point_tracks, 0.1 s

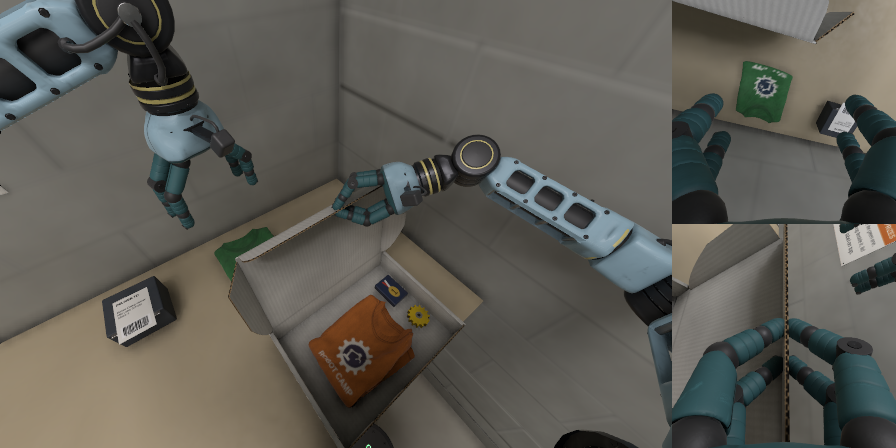R 11 -32 467, -93 30 23, -36 -87 -32, 0, tips 19 -4 130, 19 8 130, -19 7 130, -19 -6 130. L -185 -48 397, 0 66 75, -60 60 -52, 99, tips 19 57 131, 19 -57 131, -19 -57 131, -19 57 131. Base. Head -3 49. Camera 677, 0 -66 -75
0: (407.9, 182.5, 0.439)
1: (343.2, 210.0, 0.470)
2: (339.3, 199.9, 0.463)
3: (0.019, -0.004, 0.130)
4: (0.019, 0.008, 0.130)
5: (-0.019, 0.007, 0.130)
6: (-0.019, -0.006, 0.130)
10: (177.1, 114.4, 0.306)
11: (176.9, 213.8, 0.366)
12: (243.6, 171.6, 0.428)
13: (0.019, 0.057, 0.131)
14: (0.019, -0.057, 0.131)
15: (-0.019, -0.057, 0.131)
16: (-0.019, 0.057, 0.131)
base: (0.000, 0.000, 0.000)
head: (-0.052, 0.851)

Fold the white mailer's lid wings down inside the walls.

0: (400.3, 175.5, 0.450)
1: (337.6, 202.2, 0.483)
2: (333.7, 192.3, 0.476)
3: (0.019, 0.018, 0.115)
4: (0.019, -0.027, 0.105)
5: (-0.019, -0.025, 0.107)
6: (-0.019, 0.025, 0.107)
10: (176.9, 114.5, 0.306)
11: (176.8, 213.9, 0.366)
12: (243.6, 171.7, 0.428)
14: (0.019, -0.058, 0.131)
